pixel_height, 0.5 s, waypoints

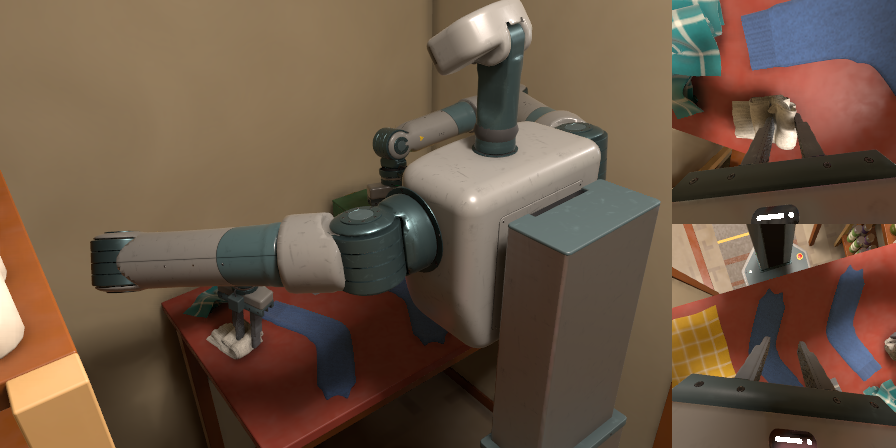R 99 788 1219, 3 98 -21, -99 0 -16, 51. L -286 954 1111, -11 99 7, 85 13 -51, 37. Base. Camera 980, -4 50 86, 100 7 0

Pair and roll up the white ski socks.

R398247192 L244336025499500498487 B500500500
